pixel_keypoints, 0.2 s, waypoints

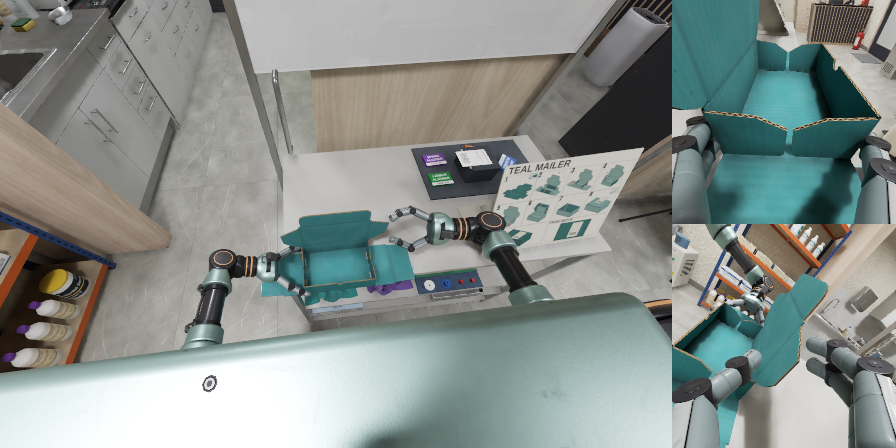R 162 13 667, -99 0 13, -3 -98 -21, 43, tips 0 -31 145, 12 30 147, -12 30 146. L -95 137 756, 92 9 39, 11 87 -48, 126, tips 0 80 143, 12 -68 148, -12 -68 147. Base. Head -7 60. Camera 754, 0 -49 -87

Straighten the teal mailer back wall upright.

R598491486551510486553473469t500500500i500500500m500501500 L429563500470597503468535498t500477508i500520505m500525504
